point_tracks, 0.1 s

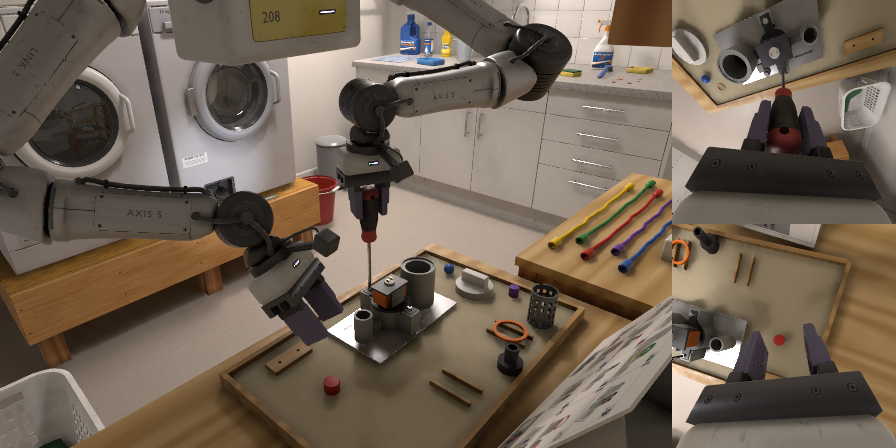R -20 132 666, 59 79 14, -35 42 -84, 46. L 56 -29 828, 4 90 44, -96 15 -22, 33. Base. Camera 570, -4 -90 -43
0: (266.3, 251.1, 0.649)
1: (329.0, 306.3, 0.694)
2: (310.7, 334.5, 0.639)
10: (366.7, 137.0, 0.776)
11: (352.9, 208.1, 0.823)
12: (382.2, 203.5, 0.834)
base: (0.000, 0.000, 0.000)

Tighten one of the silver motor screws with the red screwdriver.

0: (266.1, 250.9, 0.649)
1: (328.7, 306.1, 0.694)
2: (310.5, 334.3, 0.639)
10: (365.3, 139.0, 0.780)
11: (360.8, 207.3, 0.834)
12: (372.4, 207.8, 0.830)
